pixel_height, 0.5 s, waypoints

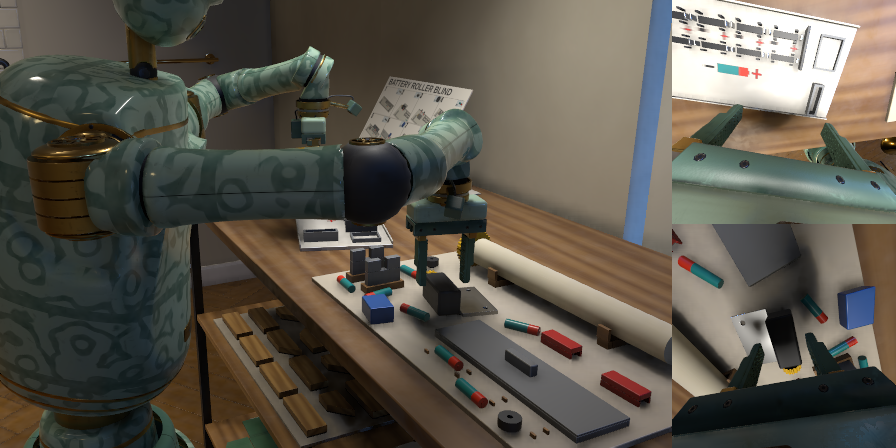R 161 384 966, -1 100 0, -98 -1 -18, 58. L -47 314 1353, 0 100 0, 3 0 -100, 110. Base. Camera 442, 0 30 95, 100 1 0

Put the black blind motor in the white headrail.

R440290032500500499500
